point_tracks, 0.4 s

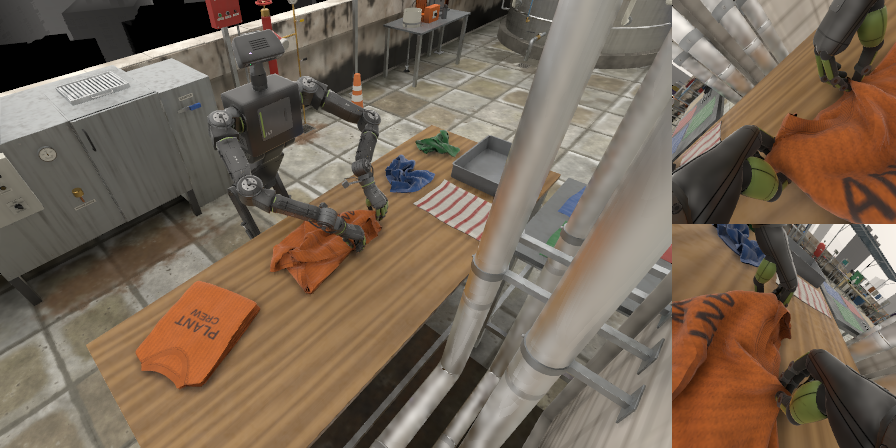R 67 87 1480, 3 73 68, 94 -26 24, 0, tips 16 45 121, 22 60 125, 4 60 125, -13 56 121, -28 58 109. L 164 -30 1597, 3 73 68, -63 -52 58, 2, tips 16 -44 121, 21 -61 125, 5 -61 124, -13 -56 122, -27 -58 109. Base. Camera 1113, -4 -73 -68
0: (351.7, 222.7, 1.399)
1: (349.4, 245.5, 1.478)
2: (354.1, 244.1, 1.483)
3: (0.016, 0.045, 0.121)
4: (0.022, 0.060, 0.125)
5: (0.004, 0.060, 0.125)
6: (-0.013, 0.056, 0.121)
7: (-0.028, 0.058, 0.109)
10: (374.1, 194.2, 1.516)
11: (371.1, 214.7, 1.604)
12: (374.7, 217.3, 1.591)
13: (0.016, -0.044, 0.121)
14: (0.021, -0.061, 0.125)
15: (0.005, -0.061, 0.124)
16: (-0.013, -0.056, 0.122)
17: (-0.027, -0.058, 0.109)
base: (0.000, 0.000, 0.000)

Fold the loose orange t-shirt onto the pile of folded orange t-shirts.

0: (350.6, 211.2, 1.363)
1: (349.2, 235.5, 1.441)
2: (354.0, 234.1, 1.445)
3: (0.019, 0.065, 0.111)
4: (0.020, 0.044, 0.119)
5: (0.004, 0.053, 0.122)
6: (-0.013, 0.055, 0.121)
10: (373.9, 182.8, 1.479)
11: (371.6, 204.9, 1.565)
12: (374.9, 207.1, 1.553)
13: (0.019, -0.065, 0.111)
14: (0.020, -0.043, 0.118)
15: (0.004, -0.054, 0.122)
16: (-0.013, -0.057, 0.122)
17: (-0.027, -0.059, 0.109)
